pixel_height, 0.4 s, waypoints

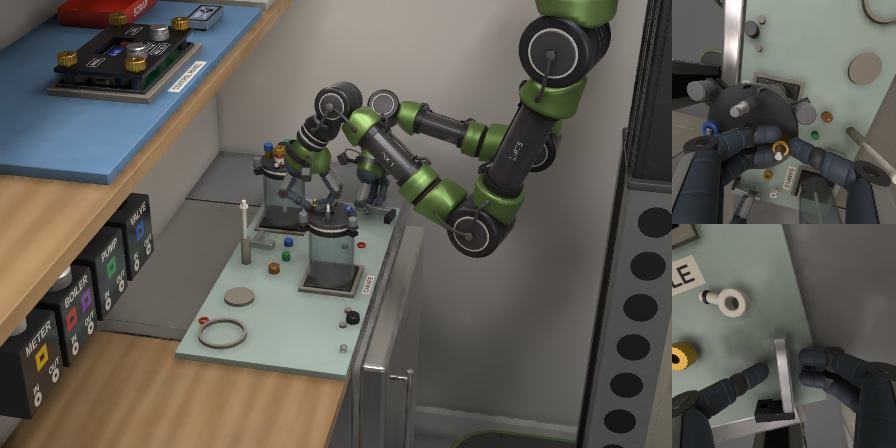R 83 1097 2028, 0 100 0, 42 0 91, 28, tips 0 -23 129, 12 22 130, -12 22 130. L -39 943 1741, 10 99 -1, -99 10 10, 5, tips 0 12 129, 12 -11 130, -12 -11 131. Base. Camera 1117, 0 49 87, 100 0 0

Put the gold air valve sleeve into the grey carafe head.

R369209020500500500484t500509500i500492500m500492500 L313210173500500500507t500504500i500496500m500496500 B500500500
